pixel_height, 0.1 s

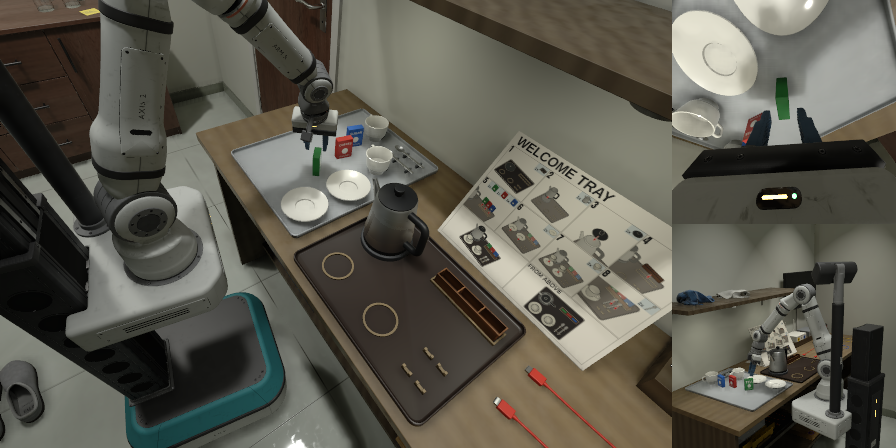R -21 574 780, 3 96 29, -100 0 9, 37. Base. Camera 682, 4 76 65, 100 -6 0

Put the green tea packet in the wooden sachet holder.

R316146099 B500500500
